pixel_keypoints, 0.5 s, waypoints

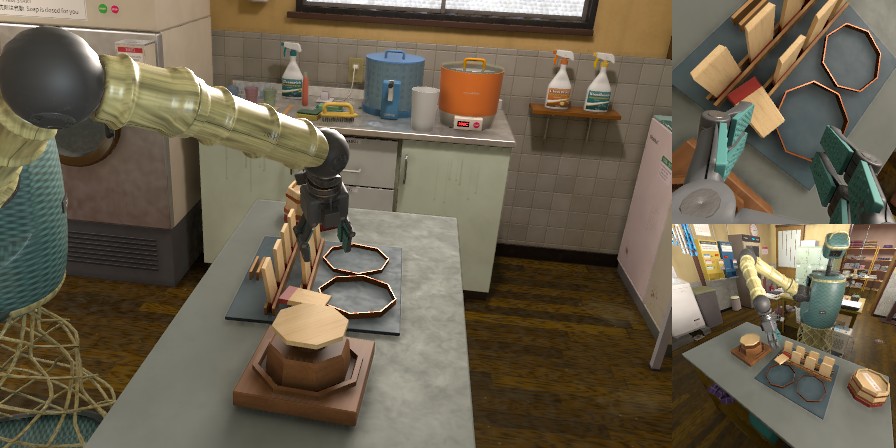R -24 39 1275, -2 70 71, 95 -22 24, 71. Camera 724, 4 -91 -40

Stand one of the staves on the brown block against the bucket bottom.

R525506511483566498515542526
